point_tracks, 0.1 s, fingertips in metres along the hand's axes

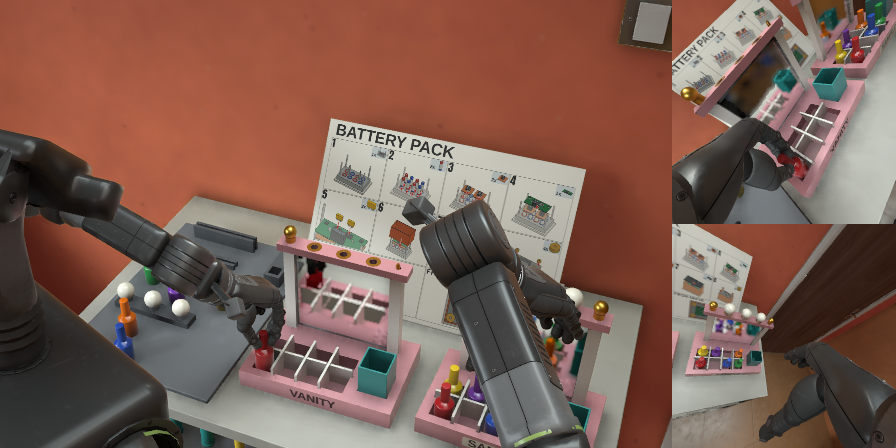R 207 137 985, 0 81 59, 85 -32 43, 96, tips 15 -12 123, 21 106 124, 4 106 125, -13 107 122, -28 104 102. L -117 183 1351, 4 81 58, -78 39 -49, 6, tips 15 -37 124, 24 -57 126, 6 -59 125, -10 -43 56, -22 -42 51. Camera 1039, -1 -80 -59
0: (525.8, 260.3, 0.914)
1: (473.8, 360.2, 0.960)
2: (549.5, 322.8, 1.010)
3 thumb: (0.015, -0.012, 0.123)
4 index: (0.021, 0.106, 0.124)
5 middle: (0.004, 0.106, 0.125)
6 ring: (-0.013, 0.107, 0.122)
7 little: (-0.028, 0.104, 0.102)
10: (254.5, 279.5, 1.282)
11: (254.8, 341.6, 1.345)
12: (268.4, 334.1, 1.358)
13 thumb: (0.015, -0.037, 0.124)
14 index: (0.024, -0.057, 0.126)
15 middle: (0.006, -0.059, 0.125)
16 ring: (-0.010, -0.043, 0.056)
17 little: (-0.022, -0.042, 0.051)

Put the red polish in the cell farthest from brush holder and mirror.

0: (525.9, 260.4, 0.914)
1: (473.9, 360.2, 0.960)
2: (549.6, 322.8, 1.010)
10: (255.4, 286.8, 1.290)
11: (255.8, 348.1, 1.353)
12: (269.1, 340.7, 1.366)
13 thumb: (0.015, -0.036, 0.124)
14 index: (0.024, -0.058, 0.126)
15 middle: (0.006, -0.060, 0.125)
16 ring: (-0.010, -0.044, 0.055)
17 little: (-0.021, -0.042, 0.051)
